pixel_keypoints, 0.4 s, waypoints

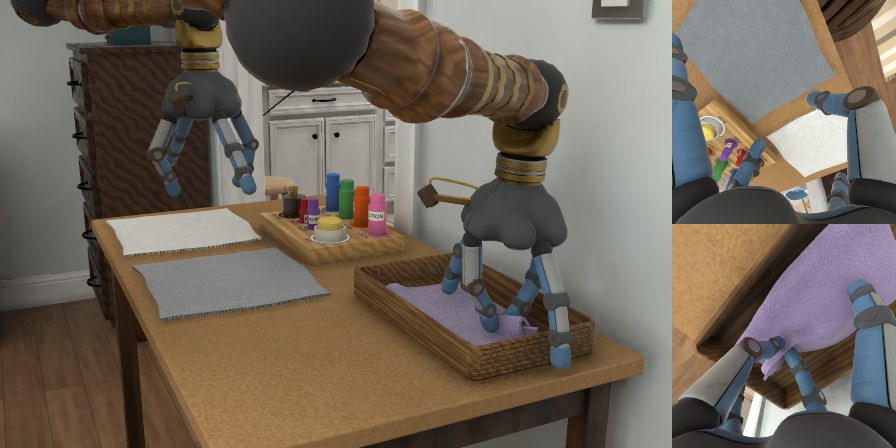R 209 119 953, -7 96 29, 91 -6 42, 4, tips 0 -11 180, 116 0 177, 0 13 179, -115 0 177. L -214 -71 1235, 0 96 27, -82 16 -55, 95, tips 0 57 179, 146 0 157, 0 -57 179, -144 0 159. Base. Camera 408, 0 -96 -27

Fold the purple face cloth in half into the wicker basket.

R673507500654642501666639499t500518489i500500499m500477485r500500500 L367326500337442499402428501t500499500m500501500r497500498 B500500500
